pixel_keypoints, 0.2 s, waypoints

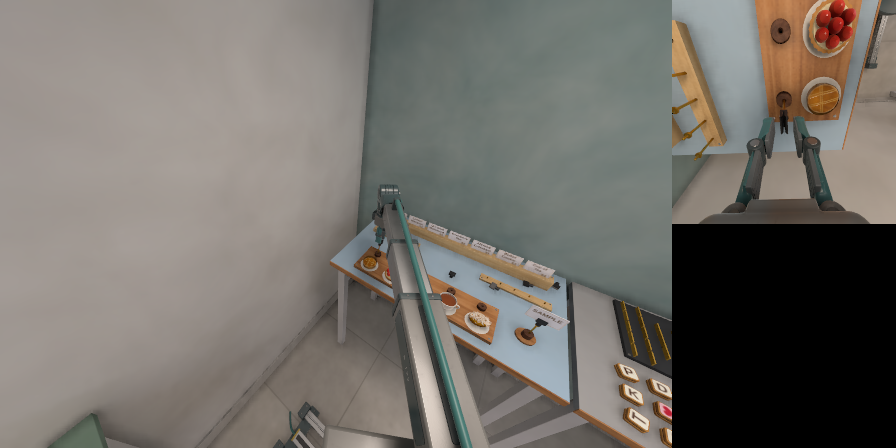R 198 61 999, 0 78 62, -62 49 -61, 24. Base. Camera 794, 0 -78 -62

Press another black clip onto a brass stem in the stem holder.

R551484485551511492544522481 B500500500
